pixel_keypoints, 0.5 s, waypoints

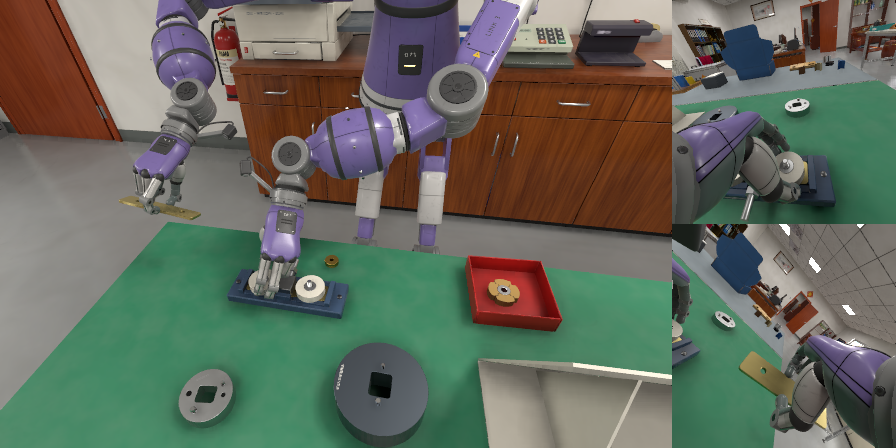R -326 -23 671, -23 91 35, -18 31 -93, 17, tips 17 24 107, 18 67 108, 6 45 63, -10 43 56. L -132 98 655, -32 79 52, -17 -59 79, 49, tips 15 -13 124, 24 -77 126, 6 -78 125, -10 -43 56. Base. Camera 534, -5 -76 -65

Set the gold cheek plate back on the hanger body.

R330385499329477489322482510t500506497i501491496m500500500r500500500 L443501500427555510427604489t500507500i500489500m500491500r500503508
